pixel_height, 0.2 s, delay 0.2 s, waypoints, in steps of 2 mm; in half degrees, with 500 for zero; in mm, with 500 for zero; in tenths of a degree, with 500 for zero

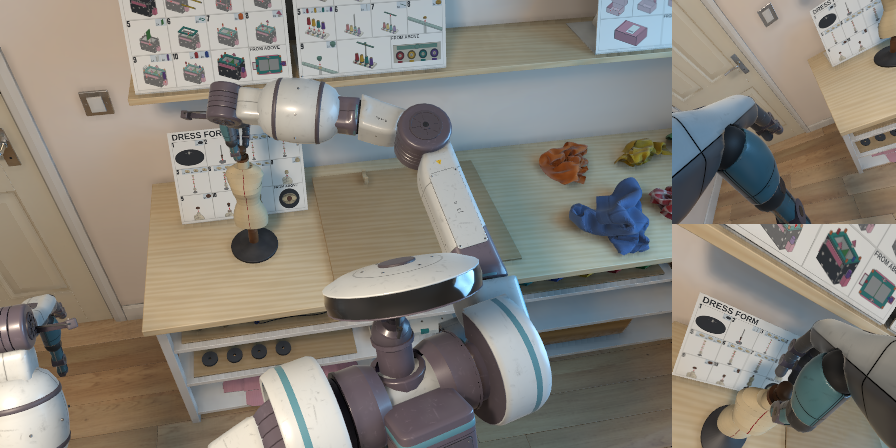R -249 951 1170, 0 100 0, 8 0 100, 35, tips 21 31 153, 34 86 155, 9 86 154. L -581 1044 634, 0 100 0, 38 0 -92, 119, tips 22 14 152, 30 -130 154, 6 -130 154. Base. Camera 2150, 1 73 68, 100 -1 0

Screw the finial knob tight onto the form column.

R240147600500501500492t501504500i499493499m500495500 L058339553500500500500 B500500500
